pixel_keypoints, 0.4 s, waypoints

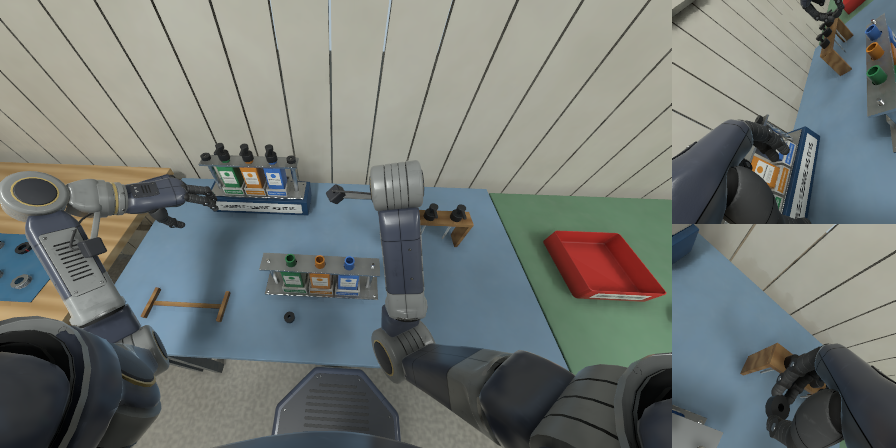R 126 8 568, 16 69 70, 20 -72 67, 18, tips 15 30 124, 24 62 125, 6 64 125, -10 42 56, -22 42 51. L -326 -23 564, 12 32 94, -84 54 -7, 71, tips 15 -4 124, 24 -89 126, 6 -90 126, -10 -41 66, -22 -39 60. Base. Camera 662, 0 -60 -80

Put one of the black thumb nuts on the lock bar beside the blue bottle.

R534491502538552509538540492t503529489i497486495m500485493r499500501l500500500 L319450500342500498378467502t499500500i500500500m500500500l500500499 B499500500
